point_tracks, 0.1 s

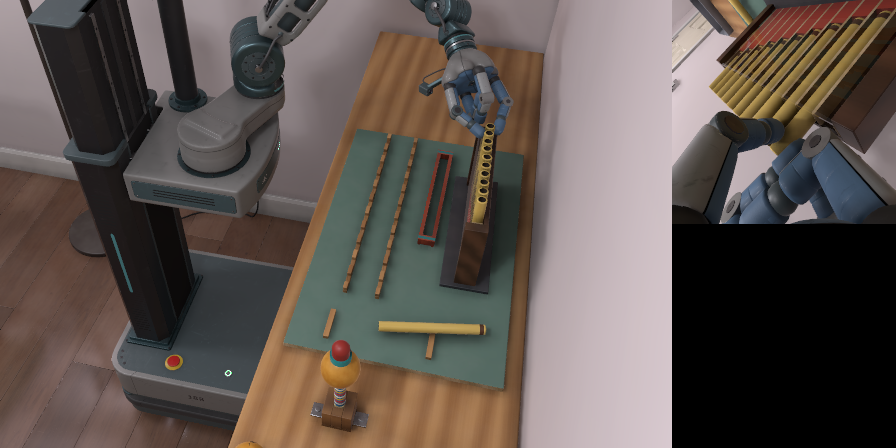R 283 -181 1312, 23 93 -29, 97 -19 17, 14, tips 0 -13 158, -23 0 94, 0 20 158, 17 0 122. Base. Camera 1877, 1 -68 -73
0: (467.3, 71.7, 1.346)
1: (477.0, 128.3, 1.309)
2: (493.8, 125.4, 1.314)
3: (0.000, -0.013, 0.158)
4: (-0.023, 0.000, 0.094)
5: (0.000, 0.020, 0.158)
6: (0.017, 0.000, 0.122)
base: (0.000, 0.000, 0.000)

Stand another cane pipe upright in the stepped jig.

0: (467.4, 71.7, 1.346)
1: (472.6, 129.1, 1.307)
2: (498.3, 124.6, 1.316)
3: (0.000, -0.025, 0.156)
4: (-0.023, 0.000, 0.098)
5: (0.000, 0.027, 0.157)
6: (0.024, 0.000, 0.109)
